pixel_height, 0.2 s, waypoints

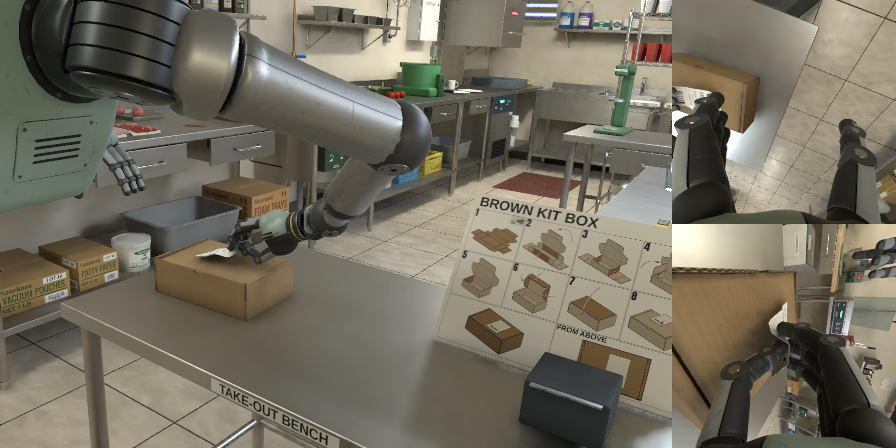R -179 423 1192, -79 43 44, -37 -90 21, 0, tips 0 -5 143, 23 2 144, 0 9 147, -23 4 145. L -476 331 1249, 20 98 -7, -92 21 34, 126, tips 0 76 145, 23 -74 147, 0 -74 147, -23 -74 147. Base. Camera 546, 1 30 96, 100 -5 0

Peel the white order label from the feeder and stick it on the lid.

R242248114493500488500t500504499i500500500m500490496r500499500 L105188216t500499501m500500500 B500500500
